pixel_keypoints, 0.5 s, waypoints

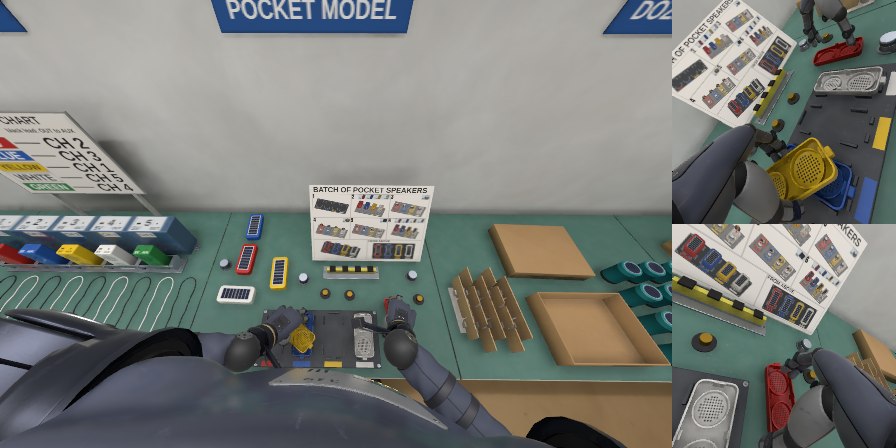R 163 291 688, 0 58 82, 39 -75 53, 82, tips 15 -2 124, 23 95 126, 6 95 126, -10 41 66, -22 40 59. L -122 318 669, -1 58 82, -61 65 -46, 52, tips 15 -10 125, 24 -78 125, 6 -78 125, -10 -43 56, -22 -41 51. Base. Camera 801, 0 -58 -81

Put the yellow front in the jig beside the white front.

R568617511546648526571620494t500500500i500500500m500500500r500500500l500500500 L480643499474662516493652482t501477497i499511499m500512498r500500500l500500500 B500500500
